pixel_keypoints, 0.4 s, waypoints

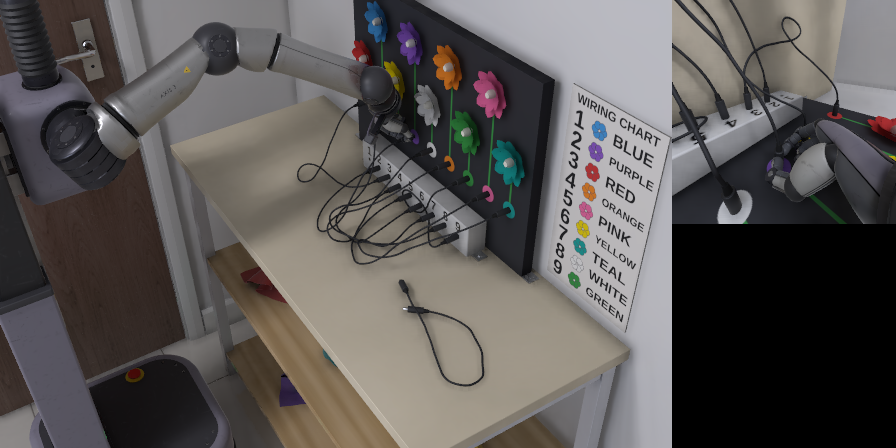R 149 -174 1651, 73 49 47, -45 -18 88, 1, tips 17 30 91, 16 49 91, 5 38 53, -9 36 47. Base. Camera 1013, -6 -79 -62

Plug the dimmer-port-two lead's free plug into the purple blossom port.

R534322501578371503573370499t501518488i503482488m500500499r500500500 B500500500
